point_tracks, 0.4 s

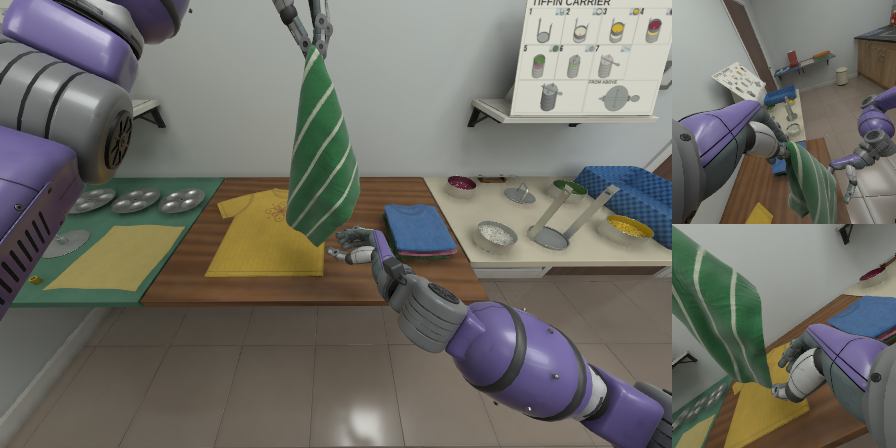R 4 42 467, -84 -2 54, 44 -60 67, 27, tips 15 26 125, 21 68 125, 4 68 125, -12 69 122. L -34 -233 313, 23 84 49, -94 31 -10, 0, tips 14 -47 124, 21 -54 126, 3 -49 126, -12 -47 122. Base. Head 0 42. Camera 1331, 0 -74 -67
0: (393.5, 248.2, 0.402)
1: (331.8, 251.1, 0.451)
2: (341.8, 236.1, 0.483)
3: (0.015, 0.026, 0.125)
4: (0.021, 0.068, 0.125)
5: (0.004, 0.068, 0.125)
6: (-0.012, 0.069, 0.122)
10: (281.3, -70.2, 0.255)
11: (304.2, 58.4, 0.312)
12: (317.9, 55.0, 0.314)
13: (0.014, -0.047, 0.124)
14: (0.021, -0.054, 0.126)
15: (0.003, -0.049, 0.126)
16: (-0.012, -0.047, 0.122)
base: (0.000, 0.000, 0.000)
head: (0.002, 0.734)

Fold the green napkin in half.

0: (367.6, 246.3, 0.429)
1: (312.3, 248.2, 0.480)
2: (323.3, 234.2, 0.511)
4: (0.021, 0.069, 0.126)
5: (0.004, 0.069, 0.125)
10: (280.8, -70.0, 0.255)
11: (303.8, 58.5, 0.313)
12: (317.5, 55.0, 0.315)
13: (0.022, -0.091, 0.097)
14: (0.019, -0.026, 0.111)
15: (0.006, -0.034, 0.117)
